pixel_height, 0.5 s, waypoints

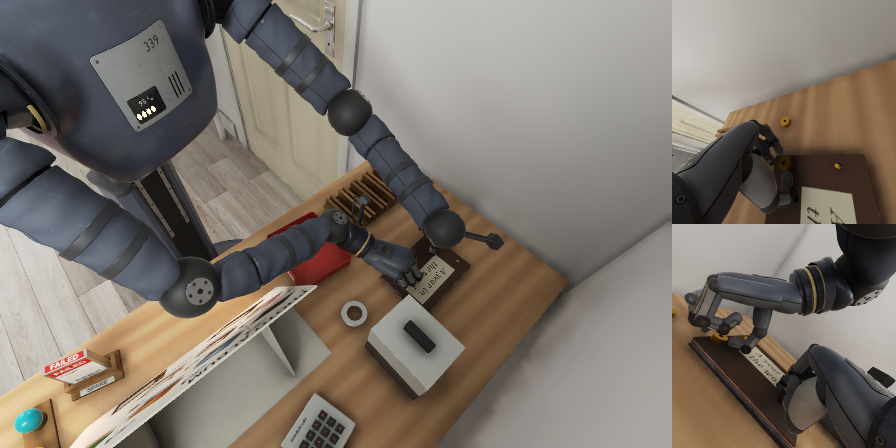R 194 722 351, 48 85 -20, 77 -52 -36, 0, tips 21 44 80, 17 51 125, 6 44 75, -10 40 66, -22 39 60. L 263 727 455, 0 100 0, -28 0 -96, 16, tips 17 -25 107, 17 -69 108, 7 -44 74, -10 -40 66, -21 -39 59. Base. Camera 743, 3 82 57, 100 -3 0

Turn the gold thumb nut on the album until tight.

R409283004500501503500t500500500i496506500m500500500r500500500l500500500 L433241012500500500501t500500500i500499499m500500499r500500500l500500500 B500500500
